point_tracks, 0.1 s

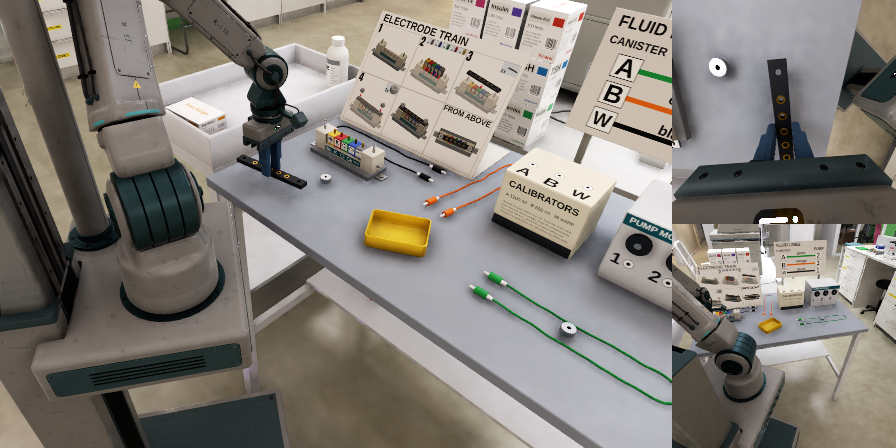R -143 -124 1094, -4 78 62, -57 50 -66, 21. Base. Camera 637, 4 -78 -62
0: (267.3, 116.4, 1.019)
1: (276.0, 162.5, 1.107)
2: (263.7, 170.4, 1.080)
base: (0.000, 0.000, 0.000)

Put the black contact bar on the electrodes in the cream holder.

0: (277.2, 93.0, 1.003)
1: (282.3, 143.6, 1.084)
2: (276.1, 147.2, 1.071)
